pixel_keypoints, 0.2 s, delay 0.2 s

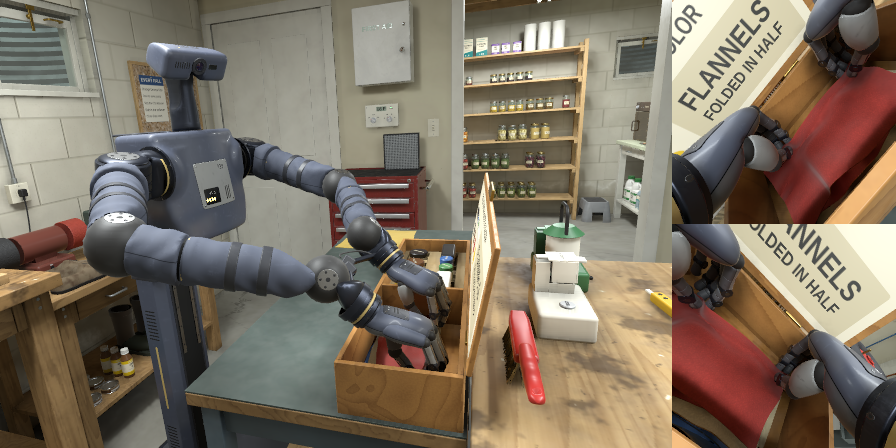R 137 240 670, 26 95 18, 96 -23 -17, 2, tips 15 38 123, 21 54 125, 4 56 125, -13 56 122, -28 58 110. L 180 200 820, 27 95 18, -76 9 65, 0, tips 15 -42 123, 21 -57 126, 3 -55 125, -13 -57 122, -29 -58 110. Base. Camera 432, -7 -97 -25

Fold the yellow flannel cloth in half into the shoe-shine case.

R567621500572727503597721498t500491501i500511500m500510500r501509500l501508500 L576566500581649508600651492t499512501i500493499m501490500r500491500l501491500 B500500500
